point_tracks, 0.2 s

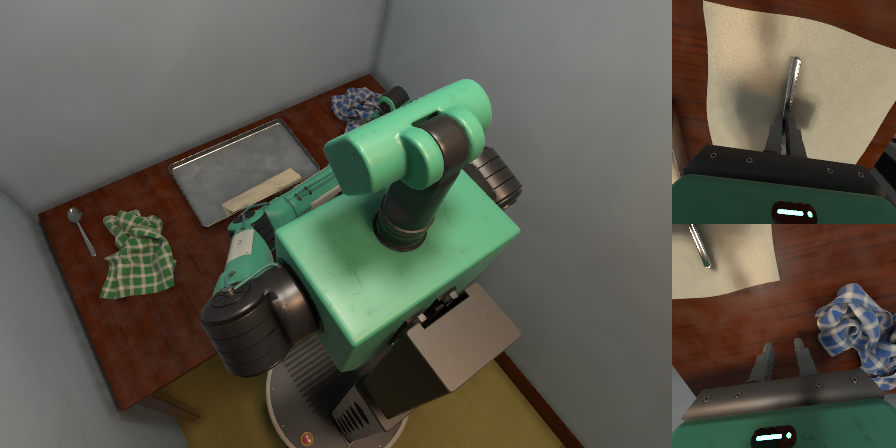R 155 -267 1435, -9 48 87, -56 -75 36, 31. L 29 -63 1385, -8 48 87, 56 75 -36, 7. Base. Camera 1996, 9 -49 -87
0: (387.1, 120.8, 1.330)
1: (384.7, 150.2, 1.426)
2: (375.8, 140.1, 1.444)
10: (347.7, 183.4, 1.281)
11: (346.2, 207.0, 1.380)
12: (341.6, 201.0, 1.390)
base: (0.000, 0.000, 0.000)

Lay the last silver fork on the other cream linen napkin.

0: (387.1, 120.8, 1.331)
1: (384.7, 150.2, 1.426)
2: (375.8, 140.1, 1.444)
10: (347.6, 184.0, 1.283)
11: (345.5, 206.7, 1.384)
12: (342.1, 202.3, 1.391)
